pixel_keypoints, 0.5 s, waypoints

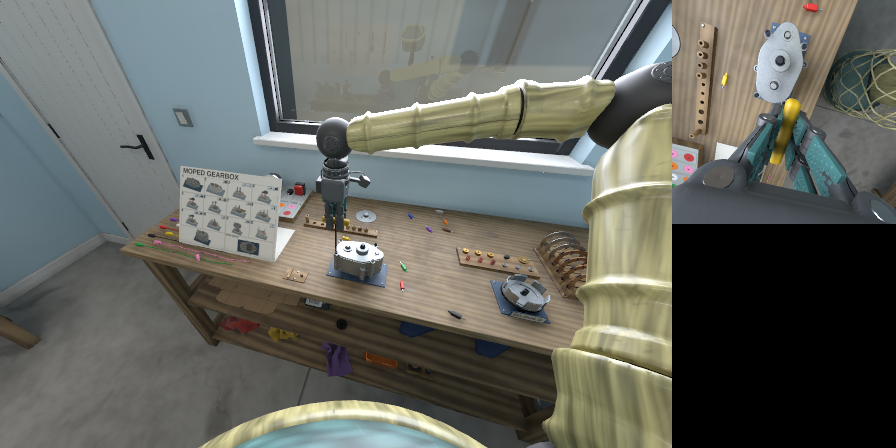R 0 -8 639, 0 78 63, -25 61 -76, 14. Base. Camera 618, 0 -79 -62

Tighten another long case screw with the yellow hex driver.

R499439502497492490502497514 B500500500
